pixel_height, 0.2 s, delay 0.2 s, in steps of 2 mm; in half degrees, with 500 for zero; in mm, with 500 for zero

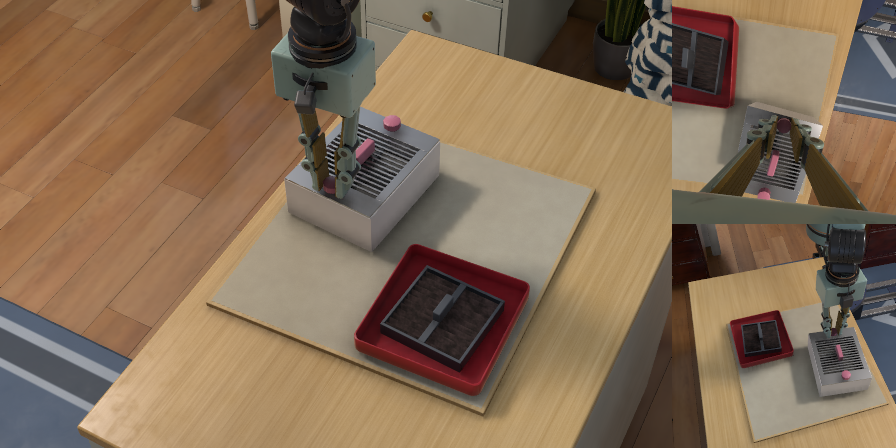R -57 1082 1121, 0 100 0, -89 0 46, 26. Camera 2001, -3 73 69, 100 5 0

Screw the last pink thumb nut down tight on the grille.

R331175460500517500515
